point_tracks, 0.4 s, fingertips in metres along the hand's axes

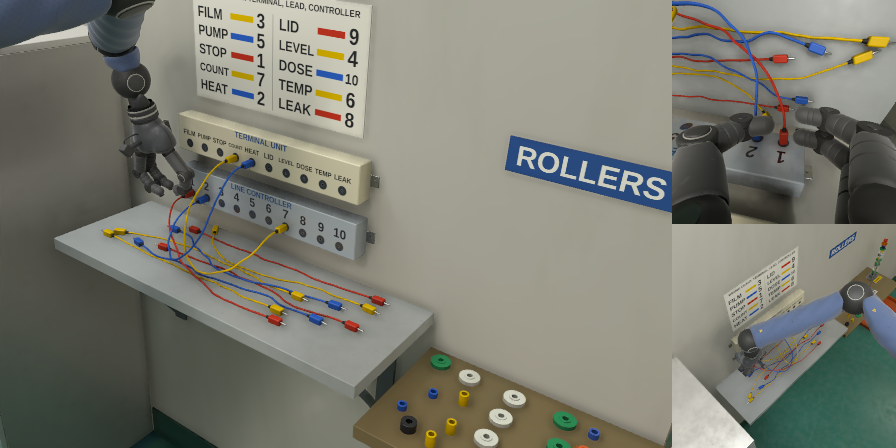R -364 -70 1458, 19 84 51, -82 -15 56, 22, tips 0 -23 158, 15 22 160, -15 22 160. Base. Camera 697, 5 -90 -43
0: (153.6, 142.7, 1.397)
1: (177.8, 192.6, 1.446)
2: (164.9, 190.3, 1.470)
3 thumb: (0.000, -0.023, 0.158)
4 index: (0.015, 0.022, 0.160)
5 middle: (-0.015, 0.022, 0.160)
base: (0.000, 0.000, 0.000)

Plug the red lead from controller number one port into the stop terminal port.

0: (118.4, 147.8, 1.323)
1: (141.5, 202.3, 1.367)
2: (131.7, 197.7, 1.396)
